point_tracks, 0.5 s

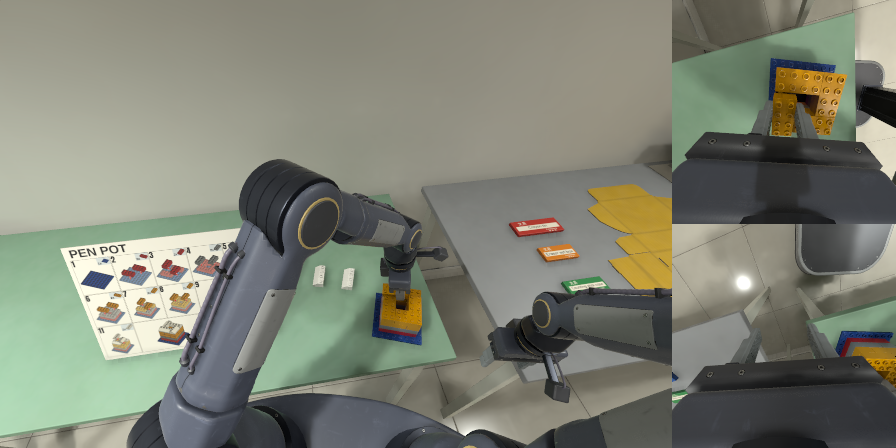R 353 290 606, 0 67 74, -100 -4 4, 66. L 166 168 740, 17 68 71, -17 73 -66, 30. Base. Camera 758, 0 -67 -74
0: (531.5, 339.7, 0.517)
1: (523.5, 361.8, 0.605)
2: (481.6, 359.3, 0.608)
10: (399.0, 260.5, 0.655)
11: (399.2, 297.0, 0.723)
12: (399.5, 279.7, 0.756)
base: (0.000, 0.000, 0.000)

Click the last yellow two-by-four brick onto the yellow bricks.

0: (531.4, 339.6, 0.517)
1: (523.5, 361.8, 0.604)
2: (481.6, 359.3, 0.608)
10: (396.4, 265.7, 0.666)
11: (397.5, 295.7, 0.744)
12: (397.7, 288.8, 0.758)
